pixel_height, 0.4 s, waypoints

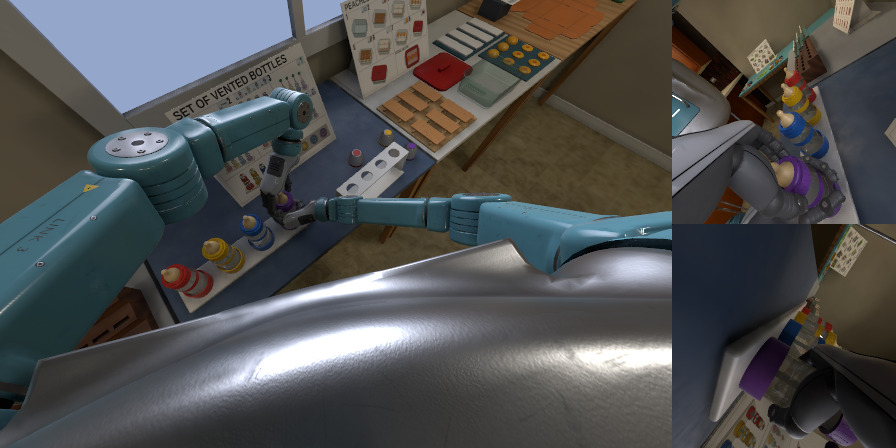R -167 584 332, -69 27 67, -70 0 -71, 11, tips 15 29 121, 21 60 122, 4 49 122. L -143 514 308, 0 100 -1, 36 1 93, 52, tips 14 -11 125, 21 -78 126, 4 -79 126. Base. Camera 646, 0 91 42, 100 0 0

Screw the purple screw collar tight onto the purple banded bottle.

R278204063500500500489t501527491i499488497m501495498 L280199132501452500511t501503500i500492500m500492500 B500500500
